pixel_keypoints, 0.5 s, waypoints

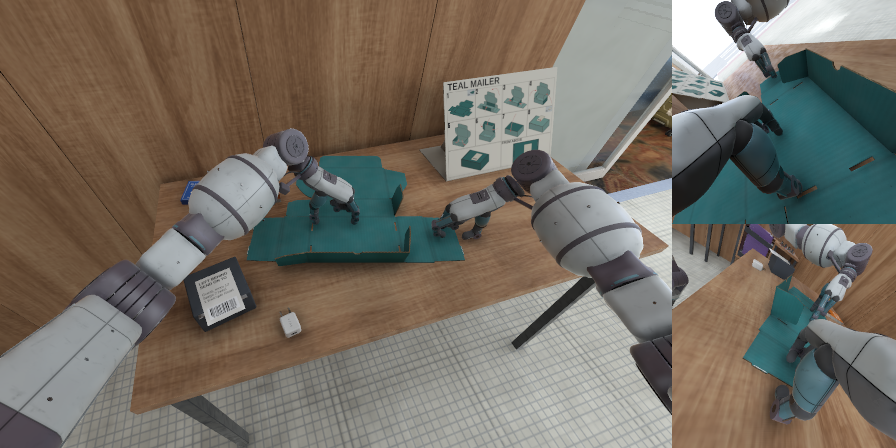R 323 35 847, -11 66 74, -99 -7 -9, 29, tips 24 24 134, 24 92 135, 8 54 93. L -2 -14 865, 1 66 75, -100 0 1, 60, tips 21 -2 153, 21 -111 155, 8 -55 93. Base. Head 2 48. Camera 1450, 0 -68 -74

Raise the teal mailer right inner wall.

R626474510618520509598519508t501499501i500500500m500500500 L499454521487499518509499519t500478501i501510501m500500500 B500500500
